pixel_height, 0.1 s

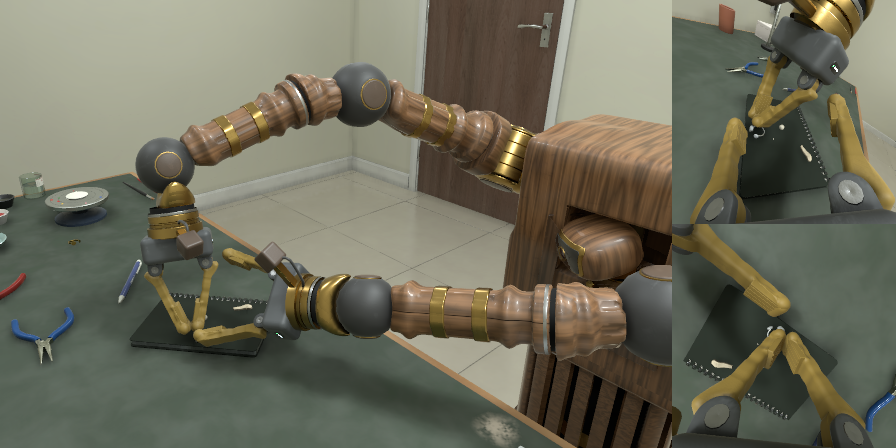R -194 412 607, 12 95 -27, -97 5 -23, 0. L -152 376 615, -90 17 39, 22 -60 77, 100. Camera 445, 0 40 91, 100 0 0

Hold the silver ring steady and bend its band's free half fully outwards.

R189326027500500500500 L217298062500500500500
